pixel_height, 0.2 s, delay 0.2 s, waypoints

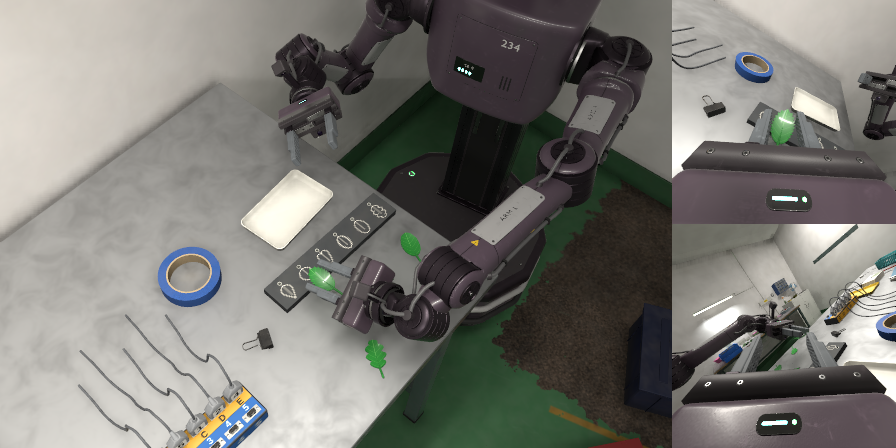R -20 942 788, 10 -12 -99, -87 47 -15, 63. L -7 1013 570, -74 39 55, 43 -35 83, 34. Camera 1114, 2 83 56, 100 -2 0

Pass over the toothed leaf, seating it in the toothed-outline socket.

R319155179500496485495 L322245137533507505492
